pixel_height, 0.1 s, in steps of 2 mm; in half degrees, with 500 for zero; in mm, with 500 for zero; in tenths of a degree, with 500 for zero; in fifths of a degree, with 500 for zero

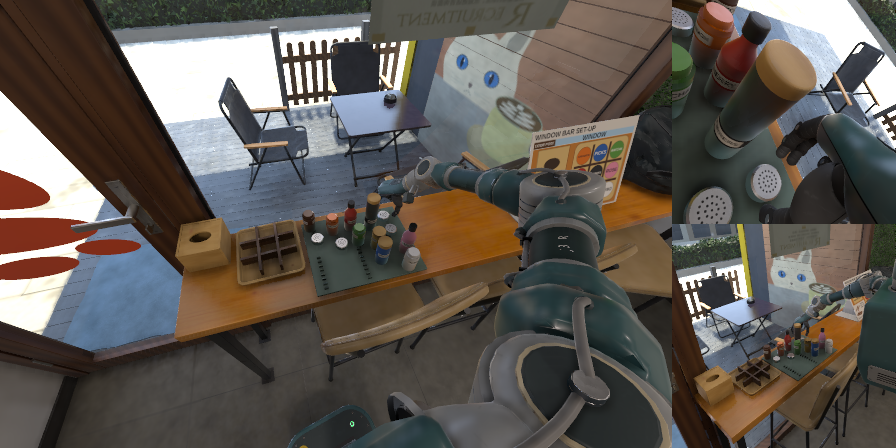R 167 628 590, 0 100 0, -82 0 58, 50, tips 15 14 124, 23 79 125, 6 79 125, -10 40 66, -22 40 59. Base. Head -25 50. Camera 1615, 0 77 64, 100 0 0

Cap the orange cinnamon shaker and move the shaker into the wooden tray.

R384209492500500500499t500500500i500500500m500500500r500500500l500500500 B500500500
